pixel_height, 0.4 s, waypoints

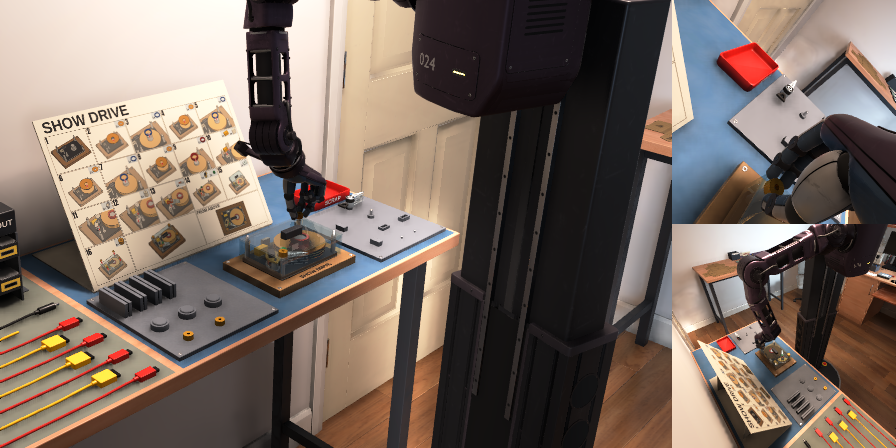R -31 679 1539, 0 100 0, 63 0 78, 11, tips 12 25 104, 20 48 105, 5 49 105, -8 34 55, -18 33 50. Base. Camera 754, 2 41 91, 100 -6 0

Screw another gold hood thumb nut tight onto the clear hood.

R299210076500604500489t501509498i499498499m500497499r500500496l501500497 B500500500
